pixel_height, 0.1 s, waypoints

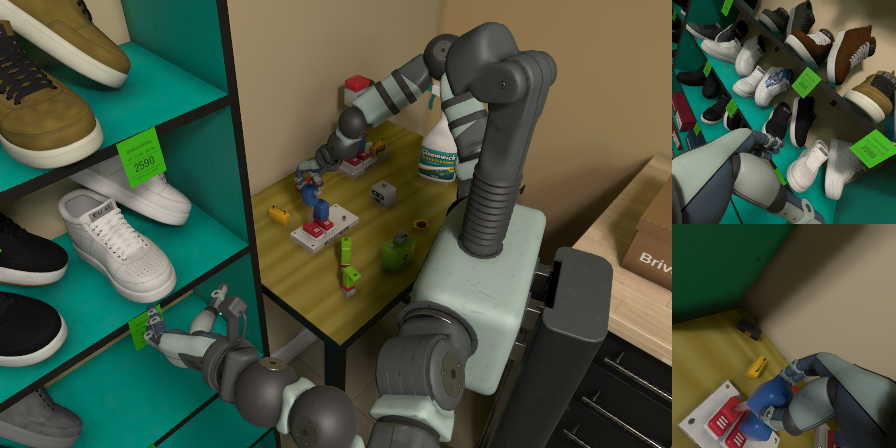R -57 830 1066, 0 100 0, -73 0 69, 28, tips 13 18 105, 20 59 106, 6 59 105, -8 36 47. L -191 549 465, -16 12 98, 94 -30 19, 81, tips 13 10 103, 18 -89 104, 3 -89 105, -11 -90 102. Base. Camera 986, 1 66 75, 100 -1 0

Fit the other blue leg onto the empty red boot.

R308192149500501500486t502518496i499490497m499492497r500499501 L186301436 B500500500
